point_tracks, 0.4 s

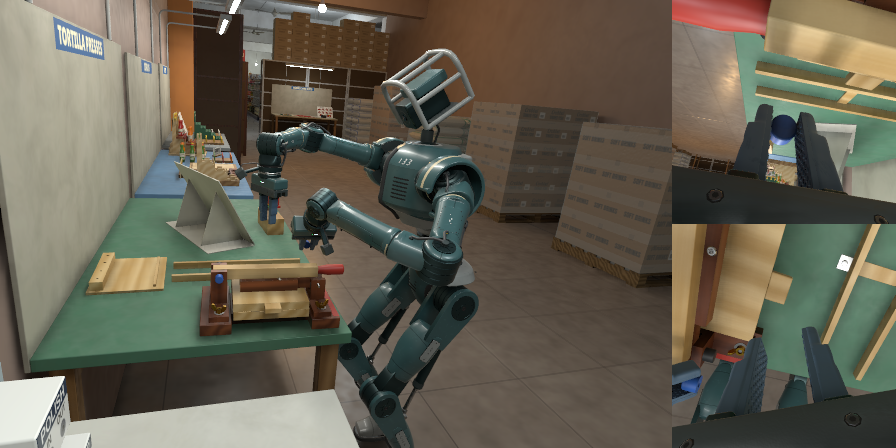R -195 -17 1232, -8 95 29, -71 -26 65, 30. L -81 59 1197, -23 51 83, -96 -1 -26, 19. Base. Camera 1387, 8 -95 -29
0: (268.4, 175.7, 1.197)
1: (272.2, 219.3, 1.216)
2: (261.6, 215.0, 1.248)
10: (314.4, 222.2, 1.097)
11: (299.0, 244.3, 1.192)
12: (312.9, 244.3, 1.202)
base: (0.000, 0.000, 0.000)

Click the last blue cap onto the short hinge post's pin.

0: (268.3, 175.7, 1.198)
1: (272.1, 219.3, 1.216)
2: (261.6, 215.0, 1.248)
10: (314.3, 222.1, 1.098)
11: (299.6, 244.3, 1.192)
12: (312.1, 244.3, 1.202)
base: (-0.014, 0.028, -0.001)
